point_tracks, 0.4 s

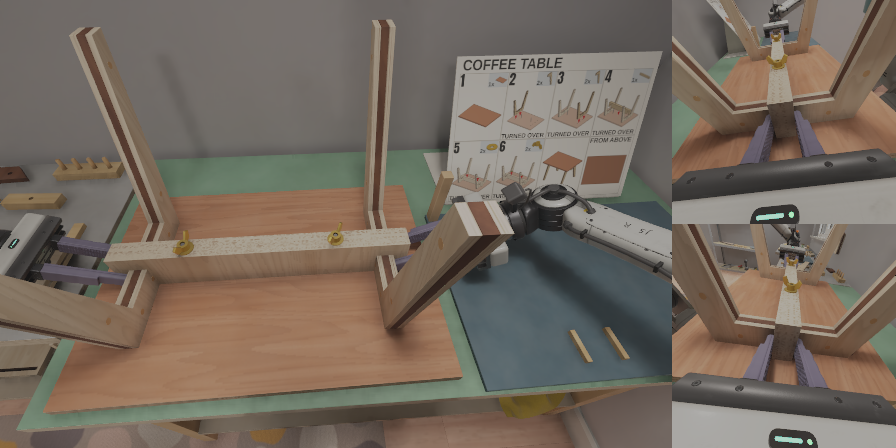R 115 53 569, -91 31 26, -7 -76 65, 36. L -365 77 544, 91 21 36, 8 76 -65, 36. Base. Head 0 50. Camera 517, 0 -64 -77
0: (464.4, 232.1, 0.537)
1: (400.7, 264.6, 0.551)
2: (394.6, 239.5, 0.587)
10: (42.1, 254.9, 0.501)
11: (121.5, 280.9, 0.526)
12: (132.8, 253.8, 0.562)
base: (0.000, 0.000, 0.000)
head: (-0.001, 0.868)

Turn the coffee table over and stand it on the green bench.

0: (460.4, 219.5, 0.507)
1: (391.6, 249.7, 0.521)
2: (386.9, 228.7, 0.550)
10: (39.9, 240.8, 0.478)
11: (123.6, 264.3, 0.501)
12: (133.5, 241.5, 0.530)
head: (-0.004, 0.867)
